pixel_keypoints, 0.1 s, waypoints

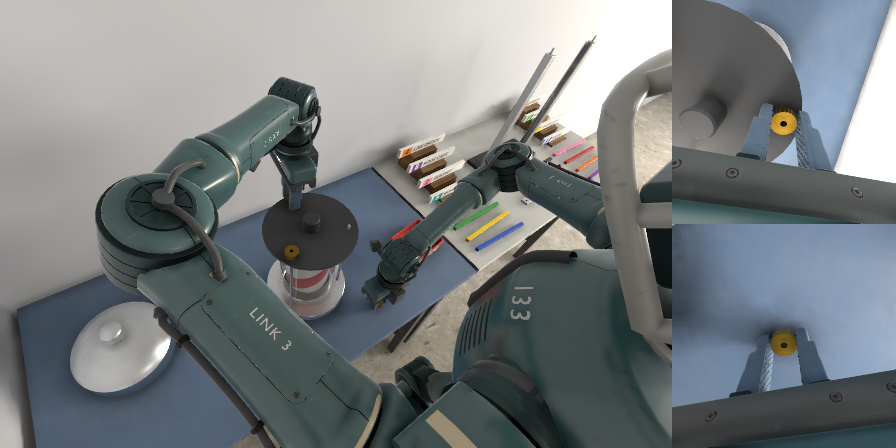R 107 195 829, -11 62 78, 83 -37 42, 25. L -89 -53 658, -12 63 77, -45 -73 52, 25. Base. Camera 766, 11 -63 -77

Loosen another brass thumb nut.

R553580504535620506547610502 L454387502444455485464461520 B500500500
